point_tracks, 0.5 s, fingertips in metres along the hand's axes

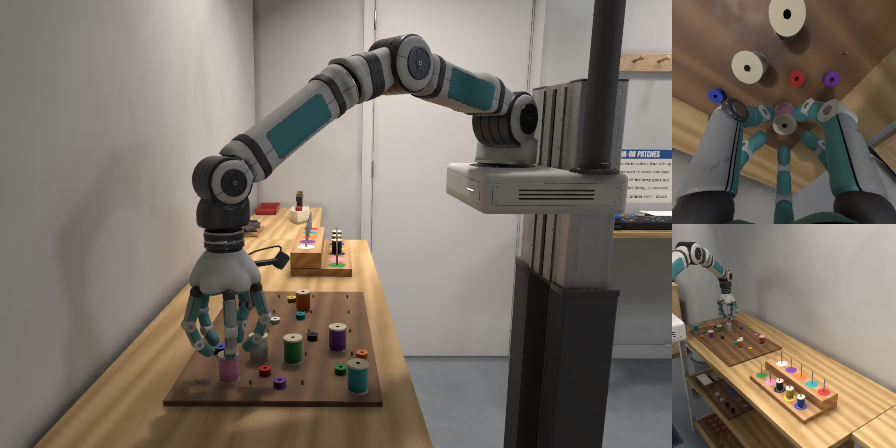R -168 184 798, -1 98 18, -32 17 -93, 46, tips 0 -30 146, 29 -9 146, 18 25 147, -19 25 146, -29 -9 146. Base. Camera 396, 1 -98 -18
0: (224.2, 266.3, 0.777)
1: (237.0, 333.4, 0.829)
2: (215.4, 349.5, 0.768)
3 thumb: (0.000, -0.030, 0.146)
4 index: (0.029, -0.009, 0.146)
5 middle: (0.018, 0.025, 0.147)
6 ring: (-0.019, 0.025, 0.146)
7 little: (-0.029, -0.009, 0.146)
base: (0.000, 0.000, 0.000)

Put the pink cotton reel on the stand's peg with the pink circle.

0: (225.0, 280.2, 0.780)
1: (234.9, 348.3, 0.824)
2: (219.5, 360.6, 0.780)
3 thumb: (0.000, -0.021, 0.147)
4 index: (0.022, -0.007, 0.146)
5 middle: (0.012, 0.016, 0.147)
6 ring: (-0.013, 0.018, 0.147)
7 little: (-0.022, -0.007, 0.146)
